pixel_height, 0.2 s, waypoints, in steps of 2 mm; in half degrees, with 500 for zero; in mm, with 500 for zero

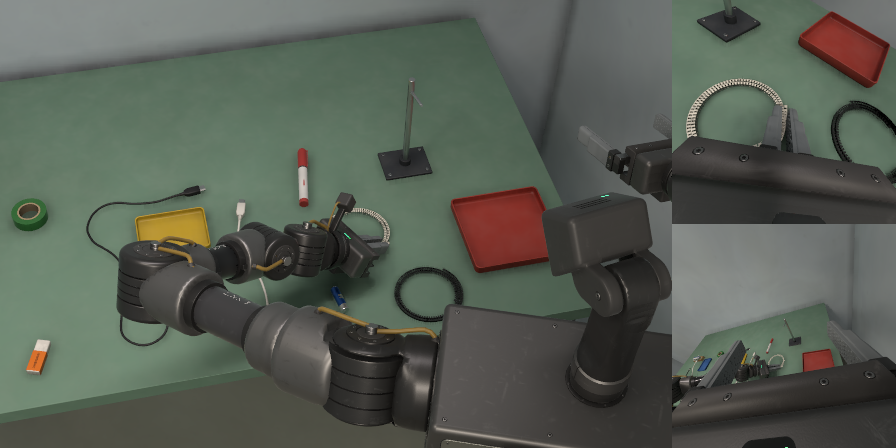R 394 1035 1051, -38 26 89, 92 15 36, 110. L 94 1521 1251, 63 57 53, 65 0 -76, 8. Camera 2336, 1 76 65, 100 -1 0

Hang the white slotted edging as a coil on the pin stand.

R624129650 L376236417500500500499
